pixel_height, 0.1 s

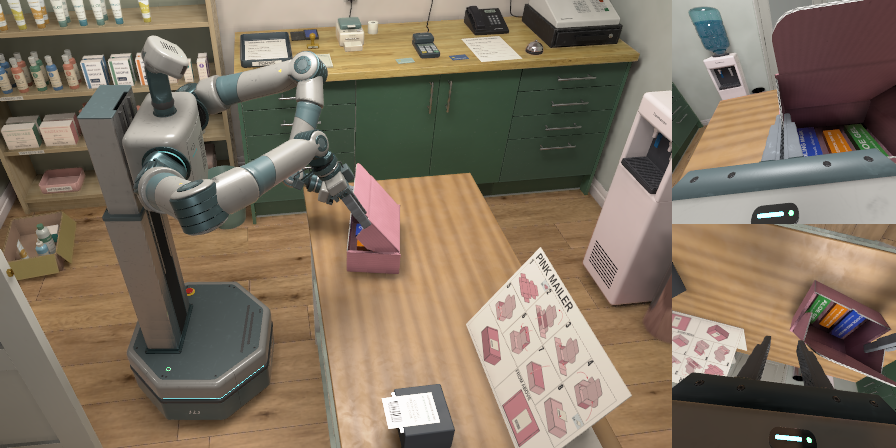R 64 955 1191, 51 86 -3, -15 13 98, 48. L 102 1081 1444, 95 29 -7, -6 -2 -100, 2. Base. Camera 1192, -1 63 77, 100 1 0

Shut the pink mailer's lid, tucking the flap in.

R371205268485471514500 L370197109500500502498 B500500500
